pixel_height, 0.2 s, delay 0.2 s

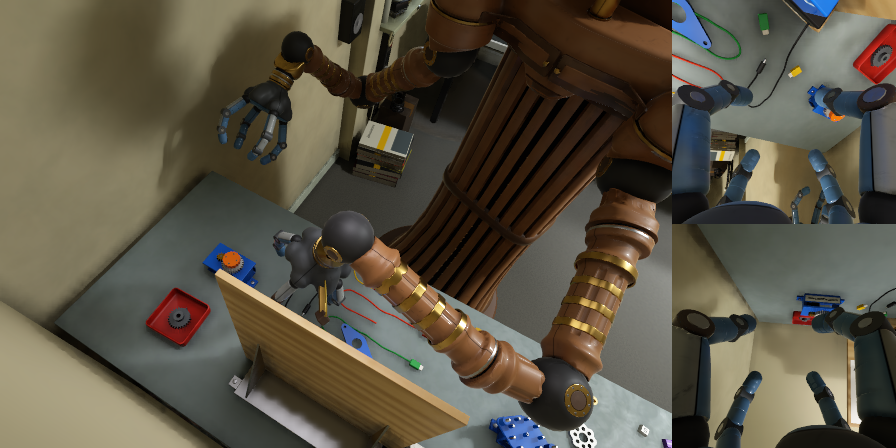R -170 755 728, -44 61 -66, 44 -49 -75, 100, tips 0 -60 179, 59 0 179, 0 60 179, -59 0 179. L -5 777 387, -24 94 24, -66 2 -75, 110, tips 0 65 179, 65 0 179, 0 -65 179, -65 0 179. Base. Camera 965, 7 83 56, 100 -9 0

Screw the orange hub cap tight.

R244147210500500500501t500500500i500500500m500500500r499500500 L319278199501500498501t500500500i500500500m500499500r500500500 B500500500
